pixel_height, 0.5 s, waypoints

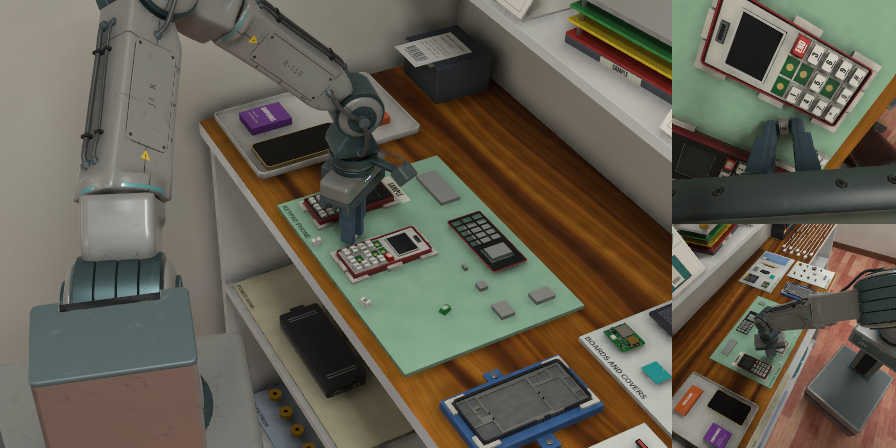R 25 1070 1280, 0 100 0, -51 0 -86, 15. Base. Camera 1094, 0 64 77, 100 0 0

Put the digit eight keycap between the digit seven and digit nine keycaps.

R351229026500500500493 B500500500
